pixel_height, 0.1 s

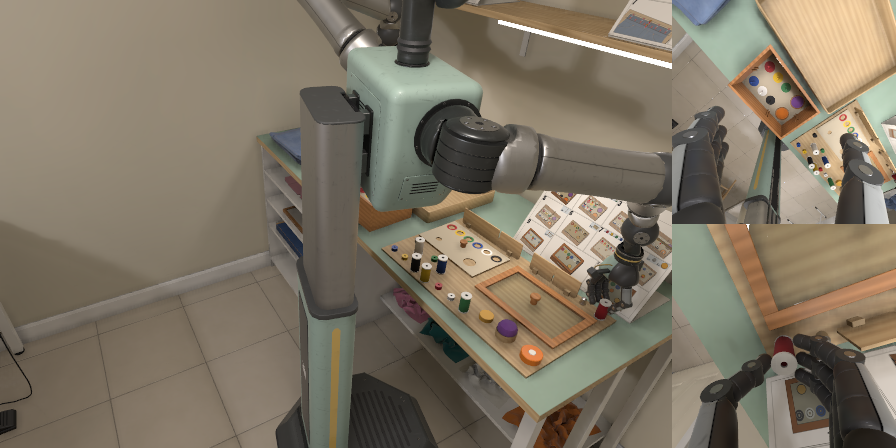R 732 855 911, 0 100 0, -28 0 96, 26, tips 0 -23 146, 23 19 147, 0 21 148, -23 19 147. L 165 548 1482, 1 100 0, 98 -1 -20, 126, tips 0 76 145, 23 -74 147, 0 -74 147, -23 -74 147. Base. Camera 917, 1 56 83, 100 -2 0

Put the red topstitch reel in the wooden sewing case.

R605301063500500500485t500504498i500499499m500497498r500499499 L382108369 B500500500
